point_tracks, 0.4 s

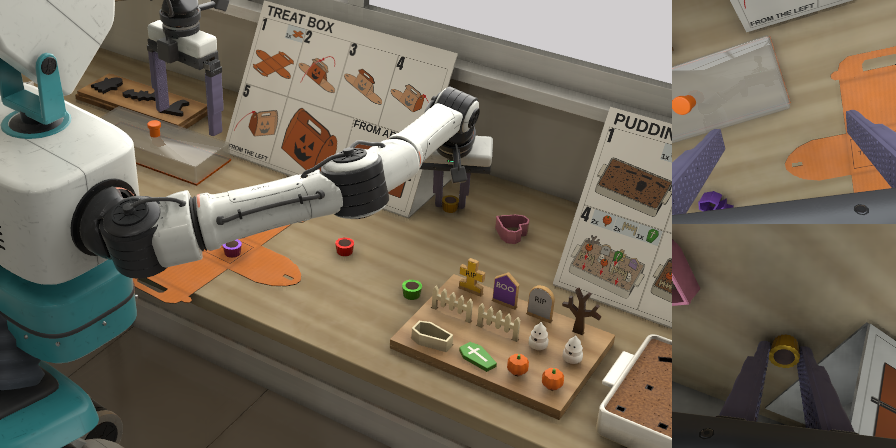R 206 -45 2017, 5 53 84, -99 -8 11, 30. L -266 -196 2017, 0 83 56, 76 37 -54, 128. Base. Camera 1111, 0 -83 -56
0: (451.8, 159.2, 1.915)
1: (463.5, 199.0, 2.014)
2: (435.7, 197.0, 2.019)
10: (182.5, 53.3, 1.950)
11: (216.2, 127.4, 1.977)
12: (159.8, 101.6, 2.057)
base: (0.000, 0.000, 0.000)

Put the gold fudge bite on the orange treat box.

0: (453.0, 144.2, 1.898)
1: (463.8, 185.0, 1.997)
2: (437.6, 183.1, 2.002)
